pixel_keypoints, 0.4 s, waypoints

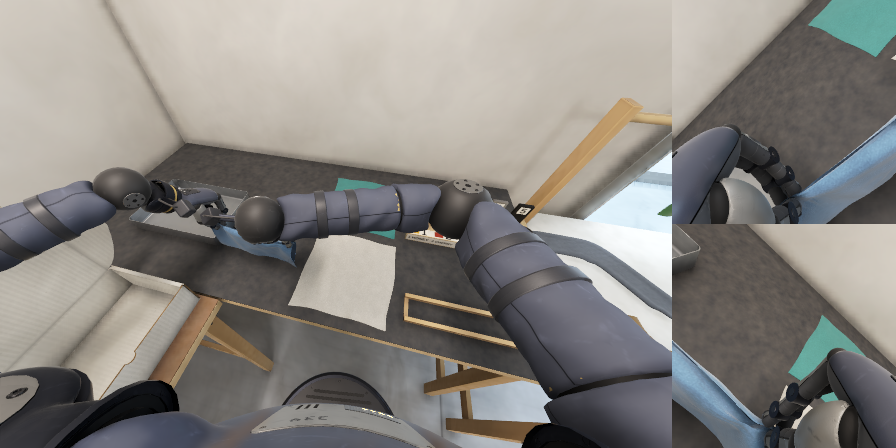R -117 38 558, 0 64 77, 12 -76 63, 0, tips 14 36 126, 25 49 125, 8 52 126, -10 43 56, -22 42 51. L -312 -1 592, -1 66 75, -38 70 -61, 0, tips 17 -41 122, 23 -56 125, 6 -55 124, -10 -43 56, -22 -42 51. Base. Head 5 50. Camera 1434, 0 -64 -77

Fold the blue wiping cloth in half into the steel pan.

R442463478451521480453510481t503529489i495489495m497487493r500500500l501499501 L358438476377496480382488481t501485494i499509497m499508496r500500500l500500500 B500500500 E501500
